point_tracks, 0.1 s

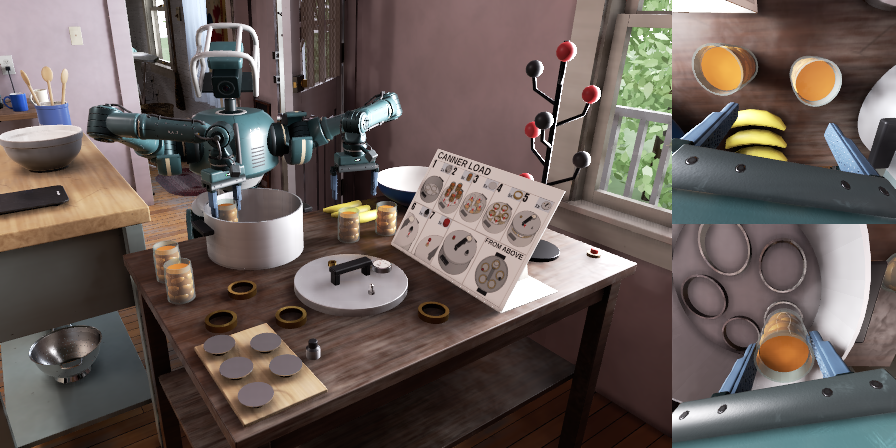R -302 -40 1435, -1 92 40, -69 28 -67, 63. L 54 -92 1540, 0 92 39, -95 12 -28, 110. Base. Camera 638, 0 -92 -39
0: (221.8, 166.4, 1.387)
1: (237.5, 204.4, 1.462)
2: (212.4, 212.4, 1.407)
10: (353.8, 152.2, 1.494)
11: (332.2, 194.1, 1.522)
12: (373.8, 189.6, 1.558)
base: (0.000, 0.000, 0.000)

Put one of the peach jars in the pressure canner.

0: (222.5, 173.2, 1.395)
1: (236.7, 211.2, 1.467)
2: (214.8, 218.4, 1.419)
10: (353.8, 151.9, 1.494)
11: (332.2, 193.8, 1.522)
12: (373.7, 189.4, 1.558)
